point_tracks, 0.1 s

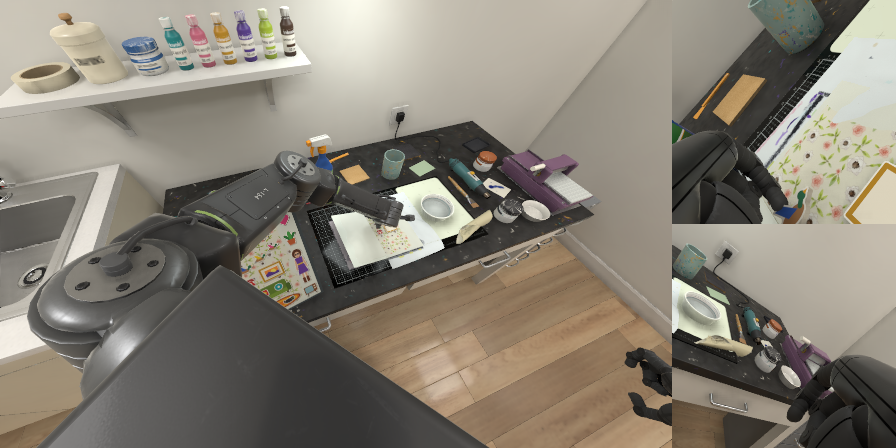R 493 261 379, 7 32 94, 24 -92 30, 22, tips 14 15 90, 14 63 92, 6 37 62, -8 34 55, -18 33 50. L 144 -8 816, 0 58 81, 14 81 -58, 6, tips 14 -25 90, 15 -50 91, 6 -38 53, -8 -36 47, -18 -35 43. Base. Head 31 54. Camera 695, 0 -58 -81
0: (743.8, 411.0, 0.265)
1: (628.6, 391.8, 0.372)
2: (624.9, 363.7, 0.385)
3: (0.014, 0.015, 0.090)
4: (0.014, 0.063, 0.092)
5: (0.006, 0.037, 0.062)
6: (-0.008, 0.034, 0.055)
7: (-0.018, 0.033, 0.050)
10: (379.9, 198.9, 0.718)
11: (375.4, 223.8, 0.808)
12: (373.7, 218.1, 0.823)
13: (0.014, -0.025, 0.090)
14: (0.015, -0.050, 0.091)
15: (0.006, -0.038, 0.053)
16: (-0.008, -0.036, 0.047)
17: (-0.018, -0.035, 0.043)
base: (0.000, 0.000, 0.000)
head: (0.549, 0.950)

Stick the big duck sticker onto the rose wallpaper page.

0: (743.5, 410.7, 0.266)
1: (628.5, 391.8, 0.372)
2: (624.8, 363.4, 0.385)
10: (378.9, 202.0, 0.730)
11: (374.5, 225.6, 0.822)
12: (373.1, 221.2, 0.834)
13: (0.015, -0.031, 0.088)
14: (0.016, -0.044, 0.088)
17: (-0.018, -0.034, 0.043)
head: (0.548, 0.949)
